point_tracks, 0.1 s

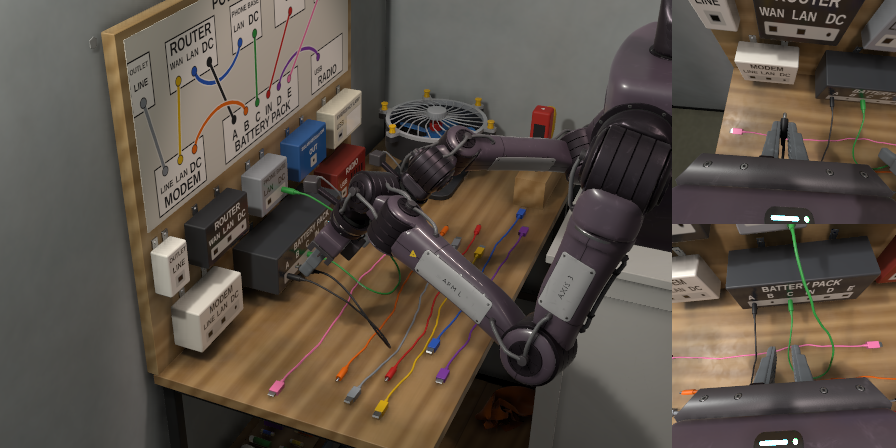R 61 24 1828, -52 58 62, 42 -46 78, 21. L -46 72 1659, -51 59 62, 42 -46 78, 10. Base. Camera 1085, -1 -86 -50
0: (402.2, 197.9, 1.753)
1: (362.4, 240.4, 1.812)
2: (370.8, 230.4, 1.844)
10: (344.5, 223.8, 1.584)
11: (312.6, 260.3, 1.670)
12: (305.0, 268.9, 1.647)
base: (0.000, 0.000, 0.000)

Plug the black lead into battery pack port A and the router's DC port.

0: (415.6, 186.8, 1.784)
1: (376.5, 229.2, 1.843)
2: (384.8, 219.6, 1.875)
10: (345.6, 212.3, 1.602)
11: (312.8, 250.4, 1.685)
12: (307.8, 255.9, 1.669)
